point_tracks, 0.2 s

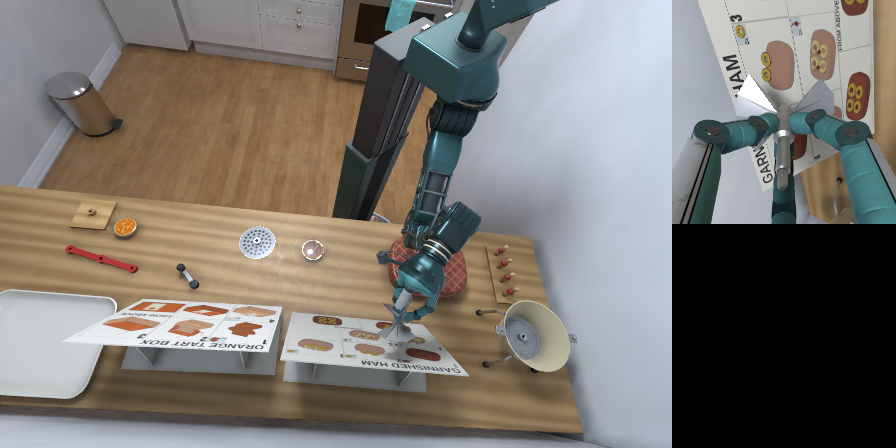R 150 202 684, -28 84 46, 65 -19 74, 11, tips 0 -14 151, 12 7 151, -12 7 151. Base. Camera 980, 11 -46 -88
0: (422.7, 271.3, 0.629)
1: (397.7, 314.7, 0.673)
2: (404.3, 309.0, 0.696)
3: (0.000, -0.014, 0.151)
4: (0.012, 0.007, 0.151)
5: (-0.012, 0.007, 0.151)
base: (0.000, 0.000, 0.000)

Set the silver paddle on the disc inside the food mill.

0: (448.9, 273.2, 0.633)
1: (425.7, 318.1, 0.675)
2: (431.5, 310.3, 0.702)
3: (0.000, 0.008, 0.138)
4: (-0.017, -0.010, 0.128)
5: (0.017, -0.010, 0.128)
